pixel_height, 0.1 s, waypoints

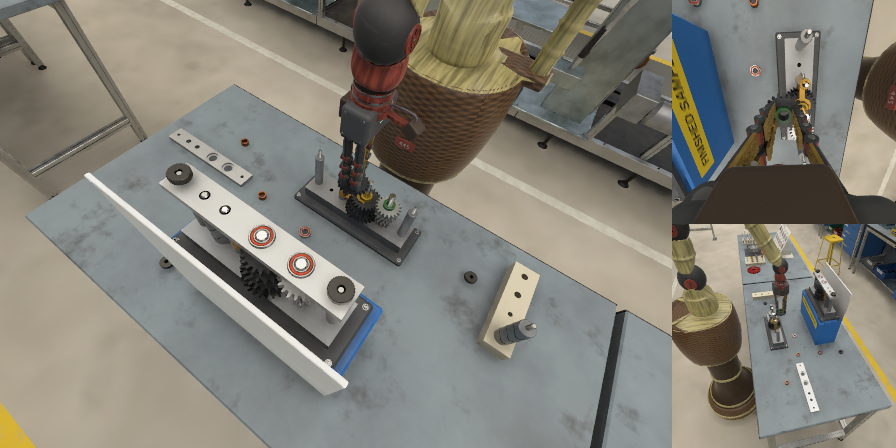R 76 467 397, 0 100 0, 58 0 82, 25. Base. Camera 675, 7 86 51, 100 -8 0

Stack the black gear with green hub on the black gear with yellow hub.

R369169204500500500475 B501500500
